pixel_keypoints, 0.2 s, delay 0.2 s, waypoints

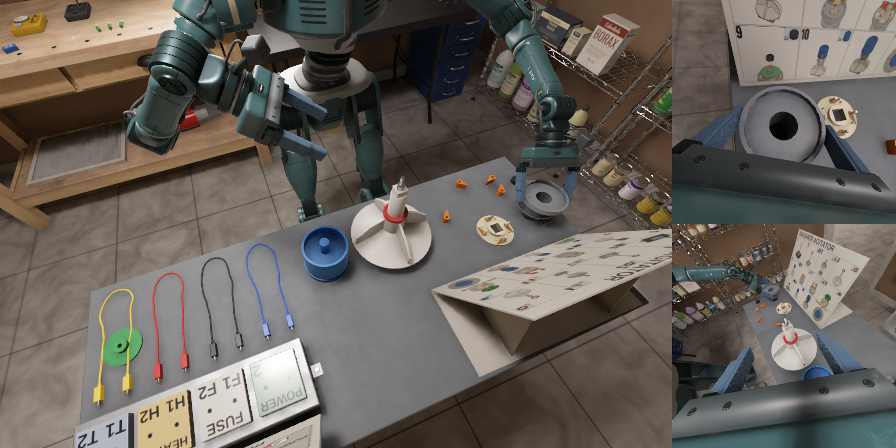R -29 -151 490, 84 28 46, 2 83 -55, 88. L 524 -69 756, 1 98 22, -100 1 2, 109. Base. Camera 676, -3 -55 -83

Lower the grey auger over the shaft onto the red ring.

R410309500 L712385501682457500729457500 B500500500
